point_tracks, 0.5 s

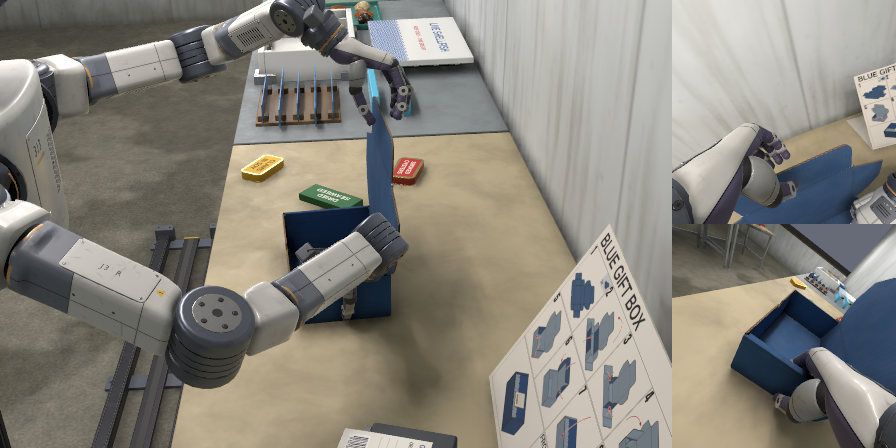R 17 144 1463, -6 86 51, -15 -51 85, 4, tips 16 39 123, 23 58 125, 4 58 123, -12 58 120, -27 57 109. L 78 -180 1441, 19 97 15, -98 20 -1, 29, tips 15 -25 124, 21 -69 125, 4 -69 125, -12 -66 122, -28 -70 109. Base. Camera 843, -4 -88 -48
0: (350.4, 248.5, 1.402)
1: (346.4, 313.6, 1.453)
2: (344.1, 305.1, 1.473)
3: (0.016, 0.039, 0.123)
4: (0.023, 0.058, 0.125)
5: (0.004, 0.058, 0.123)
6: (-0.012, 0.058, 0.120)
7: (-0.027, 0.057, 0.109)
10: (369.0, 40.2, 1.422)
11: (368.1, 116.3, 1.440)
12: (397.5, 110.4, 1.441)
13: (0.015, -0.025, 0.124)
14: (0.021, -0.069, 0.125)
15: (0.004, -0.069, 0.125)
16: (-0.012, -0.066, 0.122)
17: (-0.028, -0.070, 0.109)
base: (0.000, 0.000, 0.000)

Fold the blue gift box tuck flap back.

0: (350.6, 249.2, 1.402)
1: (346.1, 313.5, 1.455)
2: (344.1, 306.3, 1.472)
3: (0.018, 0.060, 0.115)
4: (0.019, 0.037, 0.115)
5: (0.004, 0.053, 0.121)
7: (-0.027, 0.055, 0.108)
10: (369.0, 46.3, 1.427)
11: (372.4, 121.2, 1.445)
12: (393.4, 116.9, 1.445)
13: (0.015, -0.032, 0.124)
14: (0.021, -0.061, 0.125)
15: (0.004, -0.061, 0.125)
16: (-0.012, -0.055, 0.121)
17: (-0.028, -0.061, 0.109)
